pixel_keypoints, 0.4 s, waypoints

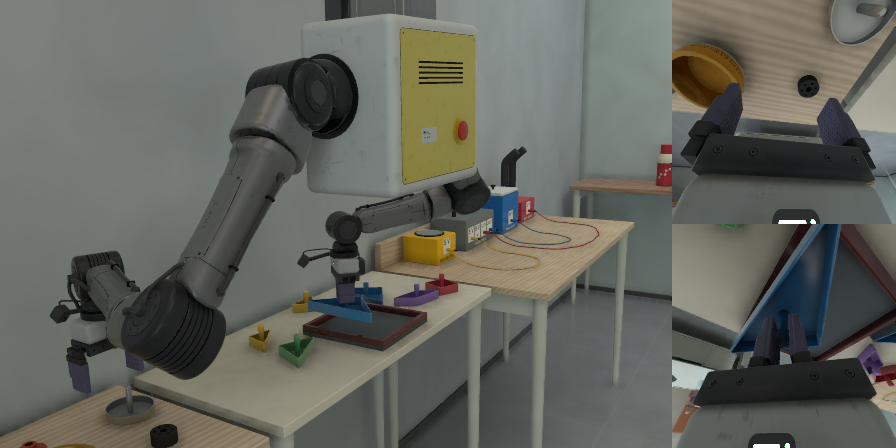R 24 178 1623, 4 98 19, -19 -18 96, 15. L -387 253 1124, 4 98 19, 59 -18 79, 94. Base. Camera 1357, -4 -98 -19

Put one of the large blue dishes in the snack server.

R512542507516613510512609505 L267620500 B500500500
